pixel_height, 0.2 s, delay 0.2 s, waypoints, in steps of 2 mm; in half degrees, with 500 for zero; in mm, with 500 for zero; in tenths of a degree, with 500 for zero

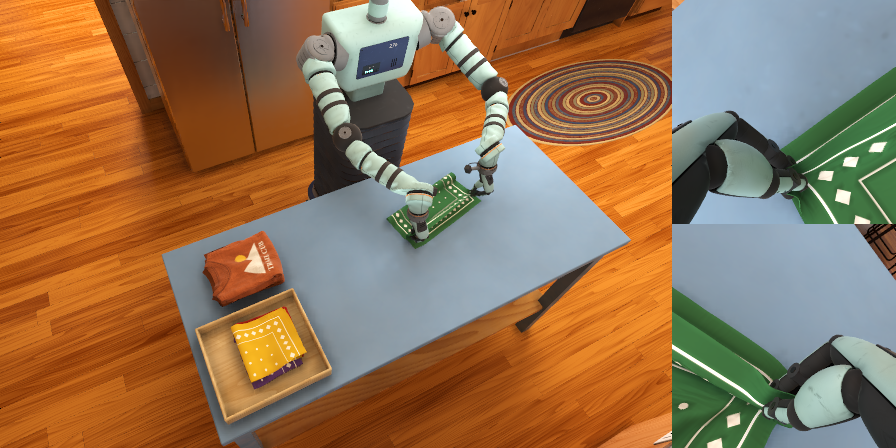R 291 1226 809, -19 90 39, 41 43 -80, 0, tips 13 35 105, 20 41 105, 5 41 106. L 521 1229 989, -34 90 27, -69 -44 57, 0, tips 16 -36 105, 18 -44 106, 4 -36 104. Base. Camera 2098, 2 82 57, 100 -3 0

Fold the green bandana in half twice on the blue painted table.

R413233435500500500500t501518492i496489495m499492495 L472192434500501499501t499480492i498515494m500503498 B500500500
